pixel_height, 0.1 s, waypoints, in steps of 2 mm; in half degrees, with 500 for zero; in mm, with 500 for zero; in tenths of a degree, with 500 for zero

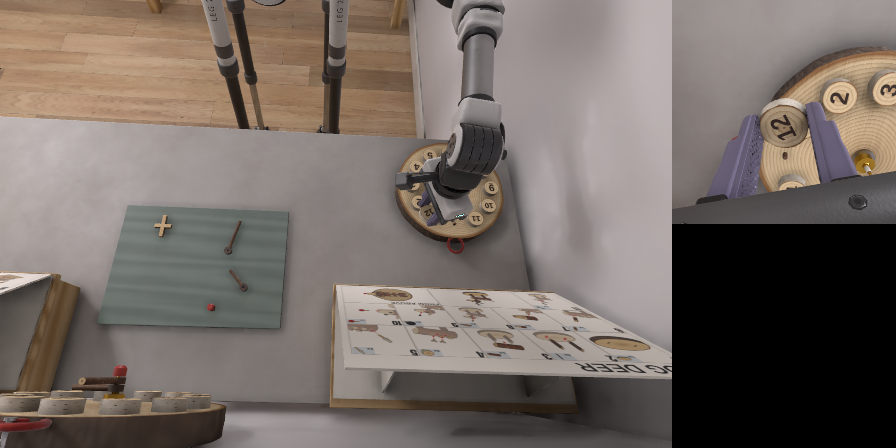R 223 669 309, -1 100 1, -28 -1 96, 33. Base. Camera 1558, 5 92 38, 100 -5 0

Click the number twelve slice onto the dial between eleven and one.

R462210443499557500489 B500500500
